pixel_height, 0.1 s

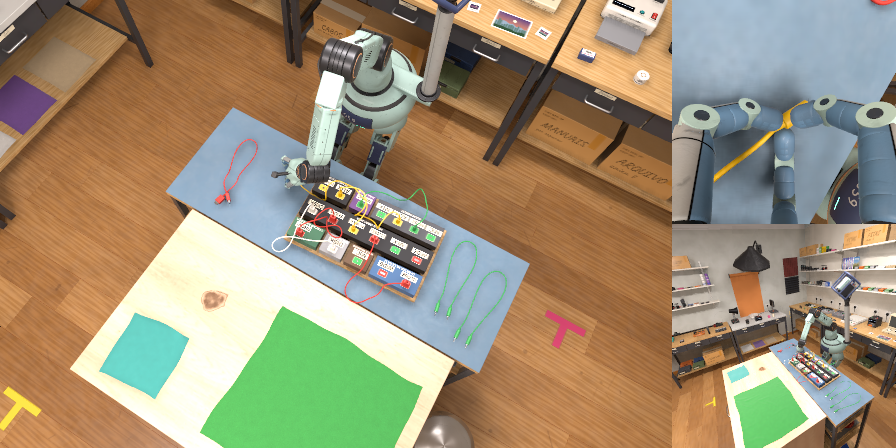R -133 1620 867, -38 82 43, 36 -30 88, 10, tips 0 -10 133, 13 7 133, -12 7 133. Base. Camera 1626, 2 92 38, 100 -2 0

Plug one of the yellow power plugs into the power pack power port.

R289171003501500500490t500503498i494497497m506496497 B500500500
